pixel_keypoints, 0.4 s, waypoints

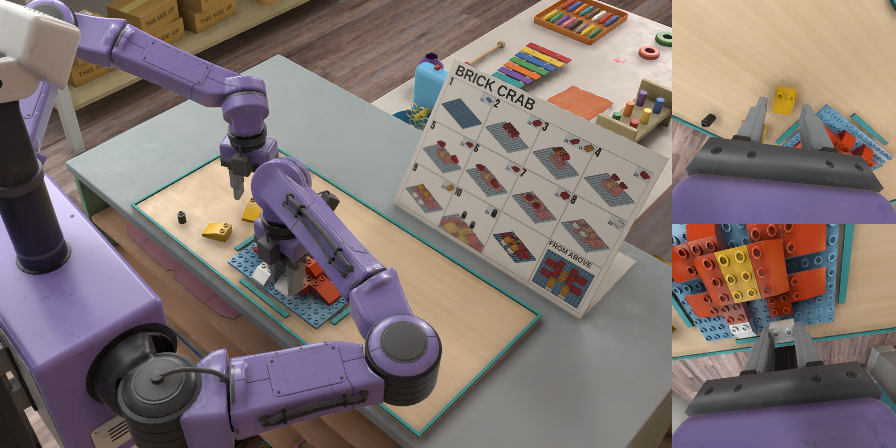R -82 94 1278, 0 73 68, 73 47 -50, 30. L -157 -57 1443, 0 73 68, 96 20 -21, 46. Base. Camera 1004, 0 -73 -68

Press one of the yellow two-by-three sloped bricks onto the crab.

R450516513444584510460603514 L413392511433471510401461511
